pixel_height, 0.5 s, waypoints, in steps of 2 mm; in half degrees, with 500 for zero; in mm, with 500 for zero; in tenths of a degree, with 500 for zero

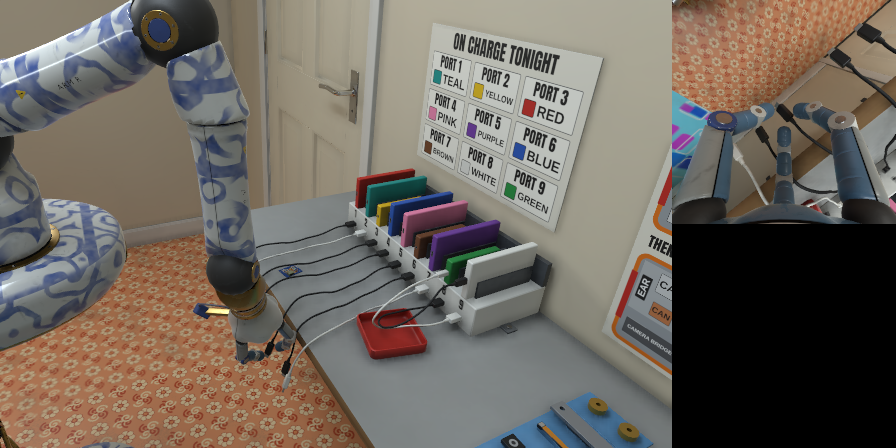R -102 630 697, 12 91 39, 59 -39 71, 26, tips 0 -21 147, 18 10 147, -18 11 147. Base. Camera 1367, 2 47 88, 100 -4 0

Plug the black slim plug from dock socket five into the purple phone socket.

R268345366500500500501t500500500i500500500m500499500 B500500500
